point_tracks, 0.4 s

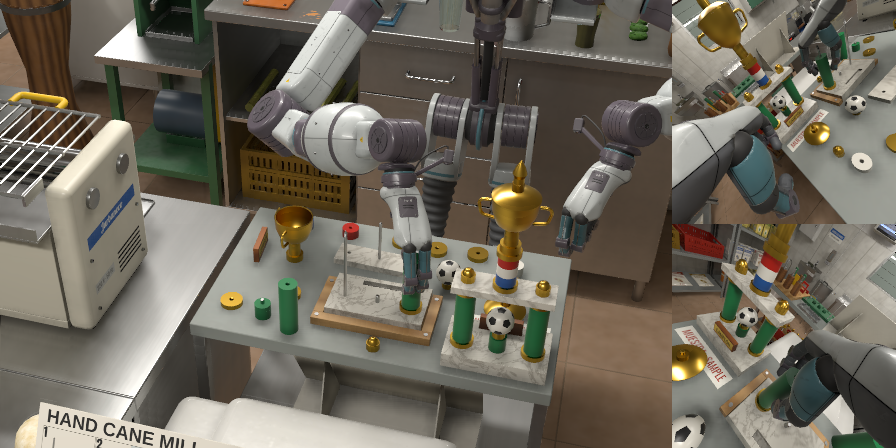R 140 94 1857, -2 81 58, 9 58 -81, 38, tips 22 29 153, 34 87 154, 9 87 155. L 458 42 1893, 0 81 59, 58 -48 66, 28, tips 24 -24 133, 25 -92 135, 9 -54 92. Base. Camera 1273, 0 -81 -58
0: (414.0, 221.3, 1.786)
1: (407.7, 264.0, 1.880)
2: (412.4, 283.4, 1.833)
3: (0.022, 0.029, 0.153)
4: (0.034, 0.087, 0.154)
5: (0.009, 0.087, 0.155)
10: (585.1, 193.0, 1.822)
11: (581.0, 238.8, 1.909)
12: (570.2, 251.4, 1.877)
13: (0.024, -0.024, 0.133)
14: (0.025, -0.092, 0.135)
15: (0.009, -0.054, 0.092)
base: (0.000, 0.000, 0.000)

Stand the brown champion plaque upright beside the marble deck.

0: (414.2, 216.6, 1.780)
1: (407.9, 259.7, 1.874)
2: (412.7, 279.0, 1.827)
4: (0.033, 0.087, 0.154)
5: (0.009, 0.088, 0.155)
10: (585.1, 193.0, 1.822)
11: (581.0, 238.9, 1.909)
12: (570.2, 251.3, 1.877)
